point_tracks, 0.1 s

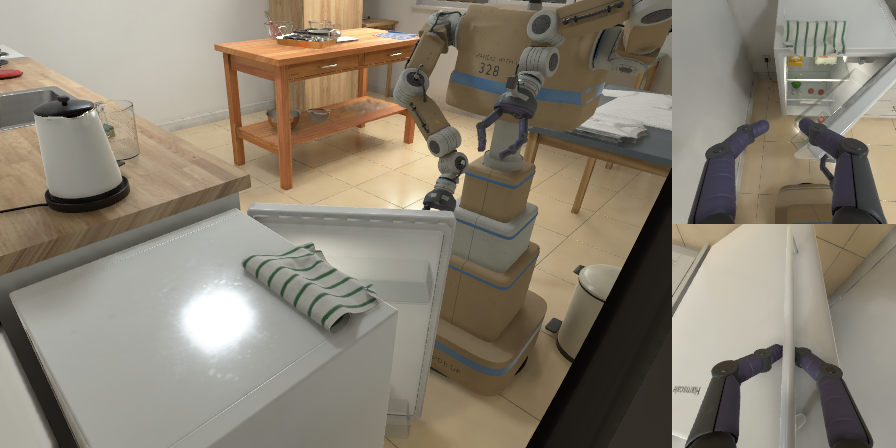R 260 44 1272, -35 93 -13, 87 27 -42, 0, tips 0 -8 141, 0 2 143. L 356 -170 1006, -48 87 -10, -74 -35 57, 34, tips 0 25 146, 0 -25 147. Base. Camera 1409, 2 -86 -51
0: (439.5, 199.5, 1.287)
1: (422.9, 237.3, 1.276)
2: (429.5, 239.3, 1.267)
3: (0.000, -0.008, 0.141)
4: (0.000, 0.002, 0.143)
10: (516.1, 102.9, 1.018)
11: (481.4, 144.7, 1.022)
12: (504.0, 150.8, 0.991)
13: (0.000, 0.025, 0.146)
14: (0.000, -0.025, 0.147)
base: (0.000, 0.000, 0.000)

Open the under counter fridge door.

0: (439.5, 199.4, 1.287)
1: (422.8, 237.2, 1.276)
2: (429.5, 239.2, 1.268)
4: (0.000, -0.004, 0.140)
10: (515.9, 102.8, 1.018)
11: (481.2, 144.6, 1.022)
12: (503.9, 150.6, 0.991)
14: (0.000, -0.026, 0.147)
base: (-0.008, -0.004, -0.003)
